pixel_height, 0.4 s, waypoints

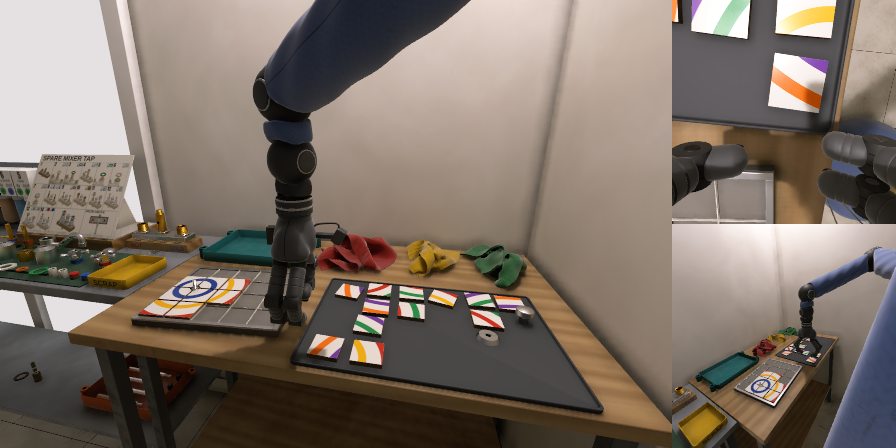R -70 311 497, -1 100 1, -19 1 -98, 51, tips 0 -38 161, 15 36 162, -15 36 162. Base. Camera 390, 0 29 96, 100 1 0

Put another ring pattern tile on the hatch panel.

R355331049499502500499t500501500i500499499m500499499 B500500500
